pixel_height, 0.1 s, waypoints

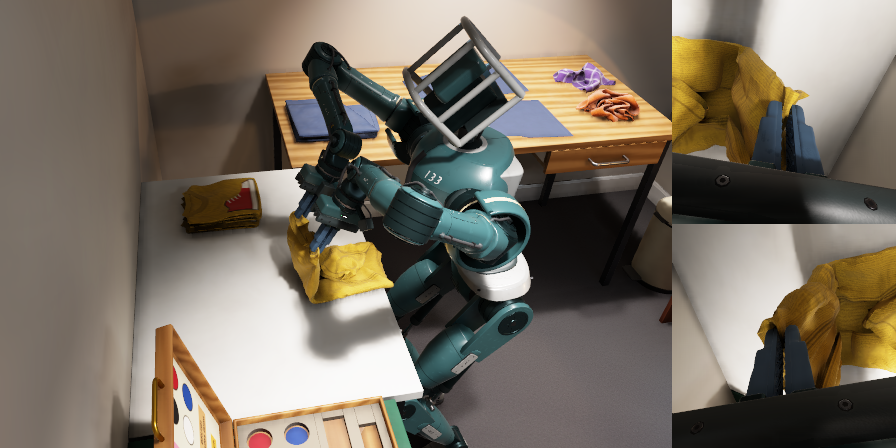R -51 929 1196, -48 86 -18, 82 52 26, 4. L -9 928 1074, -47 86 -18, -82 -50 -26, 6. Base. Camera 1100, 2 63 78, 100 -4 0

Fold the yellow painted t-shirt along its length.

R306212170500500502499 L323244173499500502499 B500500500
